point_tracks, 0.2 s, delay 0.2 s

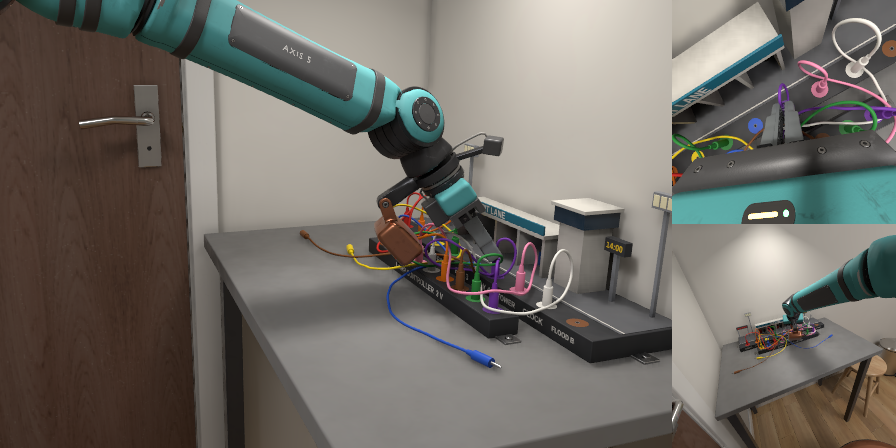R 223 38 959, 57 79 22, 3 26 -97, 5. Camera 342, 1 -97 -25
0: (444.6, 182.9, 0.932)
1: (486.8, 246.8, 0.971)
2: (491.1, 251.8, 0.947)

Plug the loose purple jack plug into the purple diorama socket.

0: (445.2, 194.6, 0.935)
1: (486.6, 259.0, 0.972)
2: (490.1, 263.3, 0.953)
